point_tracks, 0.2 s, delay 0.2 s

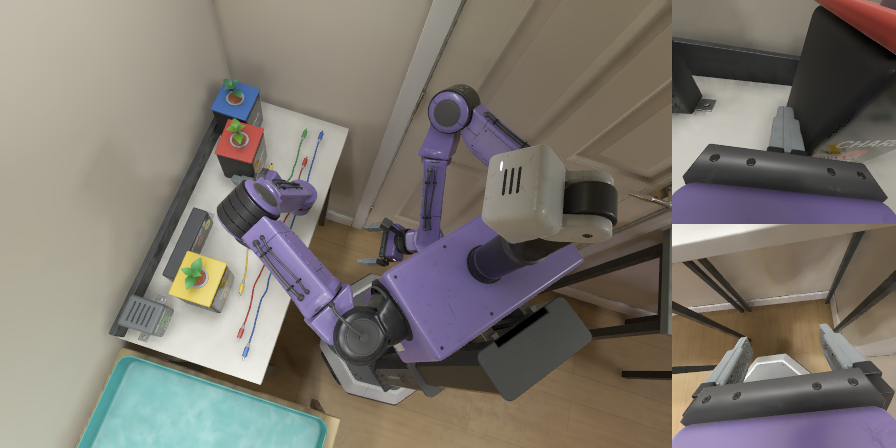R 88 61 1207, -72 10 69, 21 -92 34, 94. L -277 -122 1169, -87 -26 41, 41 -85 33, 0. Base. Camera 1967, 8 -33 -94
0: (399.3, 241.3, 1.124)
1: (361.6, 262.6, 1.187)
2: (368.8, 226.0, 1.226)
10: (271.2, 189.1, 1.119)
11: (238.3, 176.7, 1.172)
12: (234.9, 182.5, 1.165)
base: (0.000, 0.000, 0.000)

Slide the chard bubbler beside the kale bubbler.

0: (399.5, 241.1, 1.125)
1: (361.8, 262.4, 1.188)
2: (369.0, 225.8, 1.227)
10: (280.6, 196.1, 1.091)
11: (246.6, 182.8, 1.144)
12: (243.0, 188.8, 1.138)
base: (0.000, 0.000, -0.001)
